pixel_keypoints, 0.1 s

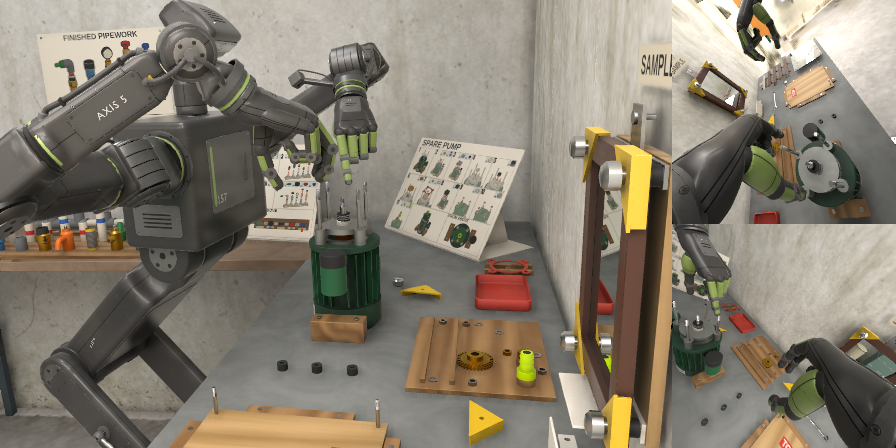R -53 -67 836, 15 87 47, 95 -25 17, 43, tips 15 18 124, 24 75 125, 6 76 126, -10 40 66, -22 40 60. L 21 -96 1115, 5 96 26, -2 -26 97, 57, tips 15 3 125, 15 -95 127, 6 -44 74, -10 -40 66, -21 -39 59. Base. Camera 487, -5 -97 -25

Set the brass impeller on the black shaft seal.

R445301500441435500481420499t500500500i500500500r500500500l500500500 L524323472525419468528429477t500489493i500503498m500500500r500500500l500500500 B500500500
